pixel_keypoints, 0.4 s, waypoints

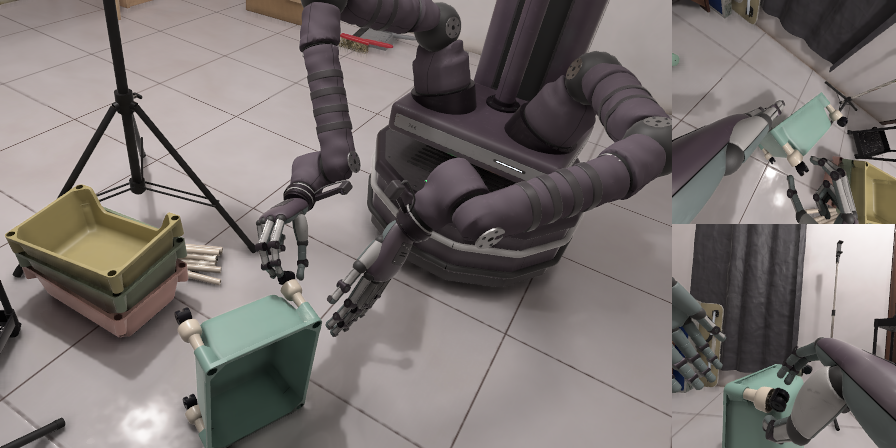R -87 88 992, 4 98 -20, -56 -15 -82, 53, tips 15 9 139, 23 78 140, 6 76 140, -9 33 65, -22 33 57. L -12 54 930, -80 2 59, 9 -98 16, 32, tips 61 -118 83, 27 -159 110, 4 -171 116, -19 -162 111, -41 -136 96. Camera 1024, 11 -77 -63

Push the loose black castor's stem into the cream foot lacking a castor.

R448443511459539509437532514t500500500i501496500m500500500r500500504l500498505 L561537492502516493499555494t500500500i500501500m500500500r500501499l500501500
